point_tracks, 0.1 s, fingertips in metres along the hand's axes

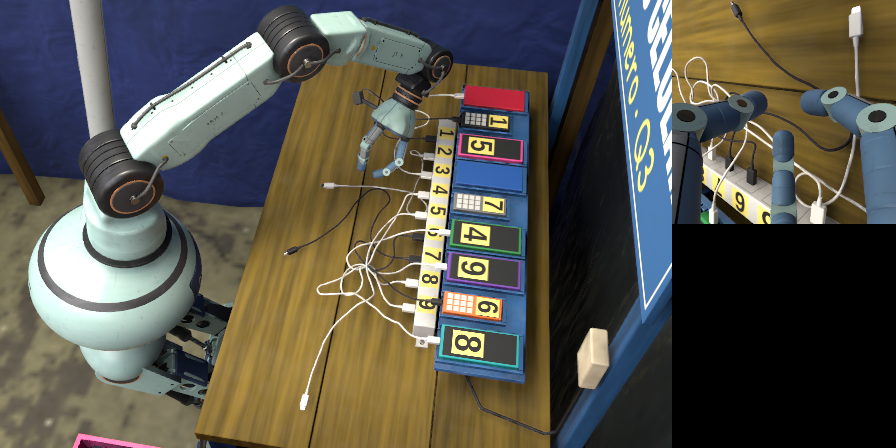R 68 -122 1543, -48 84 24, 50 4 86, 30, tips 0 -23 146, 20 11 147, -20 11 146. Base. Camera 1232, -1 -62 -78
0: (395.7, 115.6, 1.515)
1: (361.7, 164.0, 1.522)
2: (372.5, 166.6, 1.565)
3 thumb: (0.000, -0.023, 0.146)
4 index: (0.020, 0.011, 0.147)
5 middle: (-0.020, 0.011, 0.146)
base: (0.000, 0.000, 0.000)

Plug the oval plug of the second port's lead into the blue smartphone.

0: (396.3, 120.0, 1.514)
1: (354.8, 161.9, 1.532)
2: (368.1, 166.7, 1.572)
3 thumb: (0.000, -0.022, 0.146)
